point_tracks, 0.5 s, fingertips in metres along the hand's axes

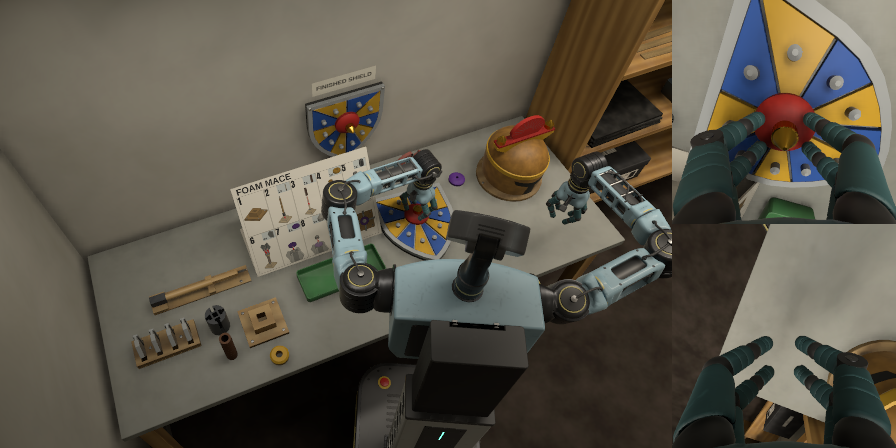R 684 -32 1682, 1 56 83, -78 -51 35, 22, tips 19 -19 131, 19 19 131, -19 19 131, -19 -19 131. L 262 -49 1791, 0 55 83, 71 58 -39, 39, tips 18 28 131, 19 -28 131, -19 -28 131, -19 28 131. Base. Camera 1515, 0 -56 -83
0: (575.3, 188.2, 1.582)
1: (567.8, 216.1, 1.674)
2: (554.9, 209.1, 1.689)
3 thumb: (0.019, -0.019, 0.131)
4 index: (0.019, 0.019, 0.131)
5 middle: (-0.019, 0.019, 0.131)
6 ring: (-0.019, -0.019, 0.131)
10: (421.1, 184.9, 1.691)
11: (423.5, 213.0, 1.779)
12: (409.4, 202.6, 1.802)
13 thumb: (0.018, 0.028, 0.131)
14 index: (0.019, -0.028, 0.131)
15 middle: (-0.019, -0.028, 0.131)
16 ring: (-0.019, 0.028, 0.131)
base: (0.000, 0.000, 0.000)

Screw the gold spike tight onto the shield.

0: (575.2, 188.2, 1.582)
1: (567.7, 216.1, 1.674)
2: (555.0, 209.1, 1.689)
10: (422.4, 185.8, 1.687)
11: (425.9, 206.9, 1.790)
12: (408.9, 210.8, 1.782)
13 thumb: (0.018, 0.027, 0.131)
14 index: (0.019, -0.027, 0.131)
16 ring: (-0.019, 0.027, 0.131)
